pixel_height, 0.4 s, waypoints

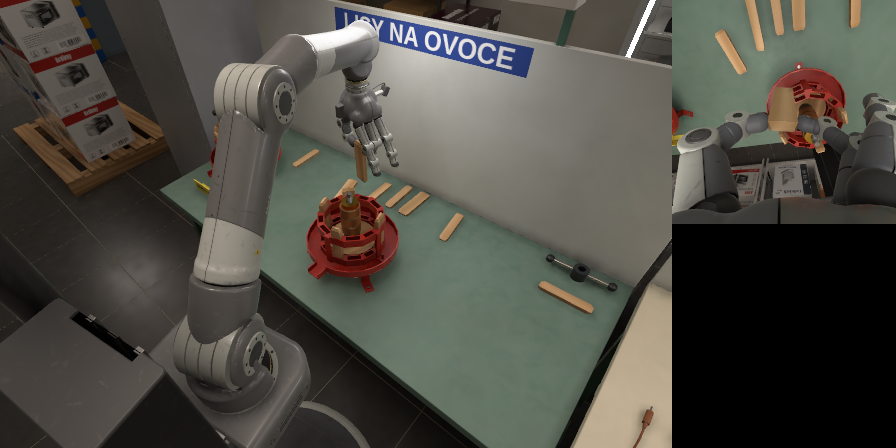R 19 621 917, 0 100 1, 57 1 -82, 32, tips 0 -30 159, 30 108 170, 0 25 160, -30 109 169. Base. Camera 926, -5 70 71, 100 7 0

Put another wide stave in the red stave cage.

R373163303499505500485t500503499i500500500m500496498r500500500
